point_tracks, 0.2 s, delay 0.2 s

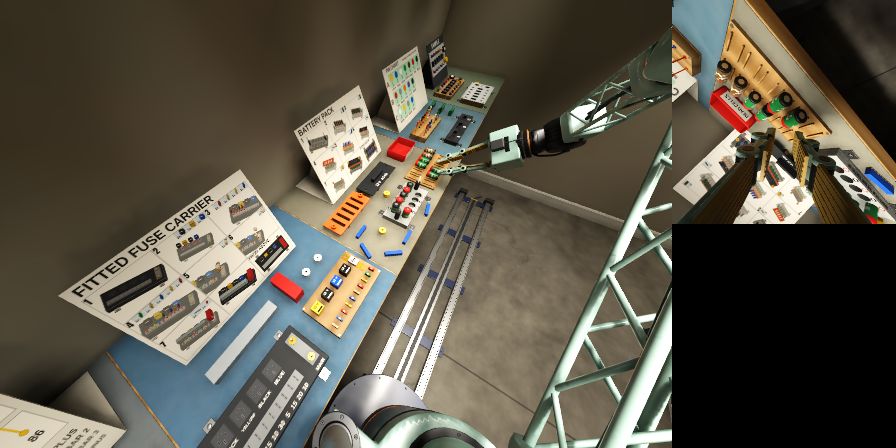R 435 -232 900, -69 9 72, -5 98 -18, 30. Base. Camera 1513, 0 -60 -80
0: (477.6, 156.1, 0.814)
1: (443.2, 159.5, 0.904)
2: (443.6, 171.2, 0.896)
base: (0.000, 0.000, 0.000)

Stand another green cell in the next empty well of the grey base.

0: (479.5, 155.8, 0.835)
1: (447.5, 158.2, 0.933)
2: (444.4, 166.2, 0.912)
